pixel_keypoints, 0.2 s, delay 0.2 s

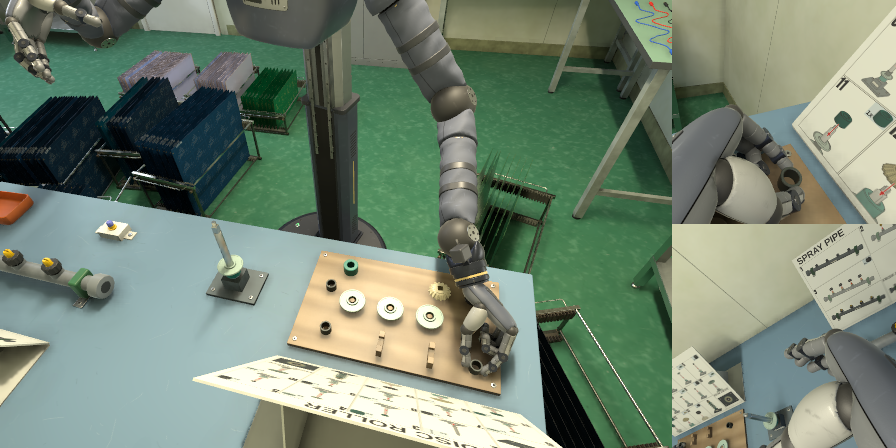R -438 -293 635, 80 60 -2, -59 77 -24, 96, tips 15 -12 123, 21 106 124, 4 106 125, -13 107 122, -28 104 102. L 244 241 669, -34 94 2, -87 -33 36, 8, tips 15 -29 124, 16 -60 125, 7 -44 72, -10 -40 63, -21 -39 57. Base. Camera 676, -4 -69 -73

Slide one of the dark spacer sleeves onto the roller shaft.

R175165500258196500205266500 L664611500634704498646711502t501493499i501506499m500500495r500500496l501499497 B500500500
